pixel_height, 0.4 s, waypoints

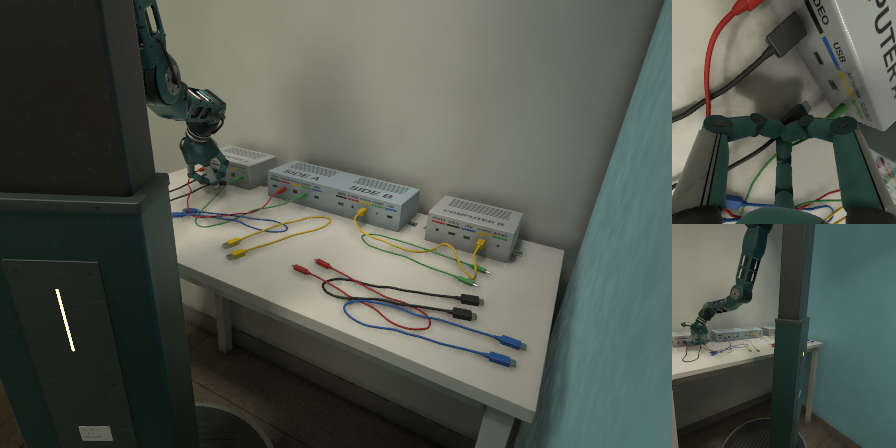R -314 427 1125, 22 93 29, 97 -18 -16, 1, tips 0 -11 135, 5 3 132, -9 5 135. Base. Camera 454, 2 43 90, 100 -5 0

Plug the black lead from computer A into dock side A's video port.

R214178044500500500499t500507495i496498498m509495493
